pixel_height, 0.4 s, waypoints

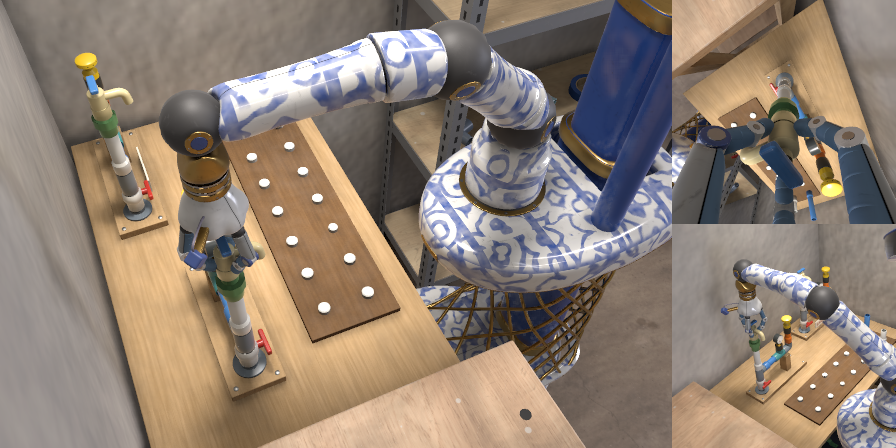R -160 761 553, 1 100 -2, -81 2 59, 24, tips 0 -20 146, 17 10 145, -17 10 145. Base. Camera 1091, 0 78 63, 100 0 0

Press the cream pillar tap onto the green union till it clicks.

R226264314500500500485t500514494i484490491m516489491 B500500500
